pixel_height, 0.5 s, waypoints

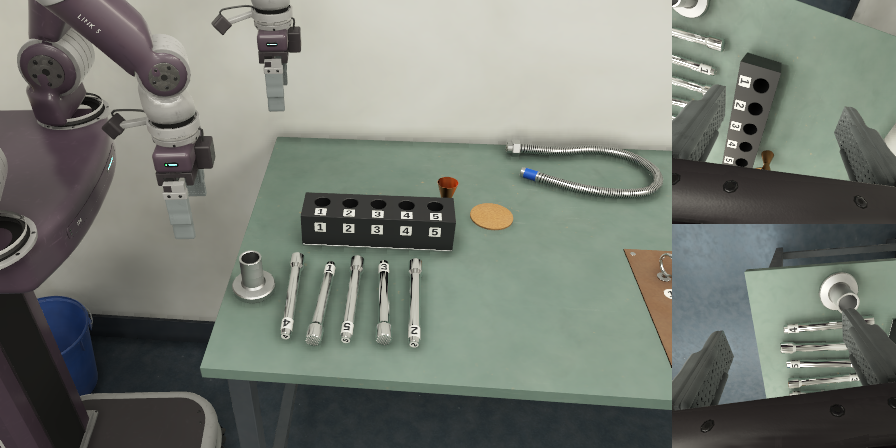R -224 545 734, 0 100 0, -2 0 100, 94. L -113 506 1037, 0 100 0, -2 0 100, 94. Base. Camera 812, -1 62 79, 100 2 0

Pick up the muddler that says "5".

R189208266500500500500 L277090306500500500500 B563574440
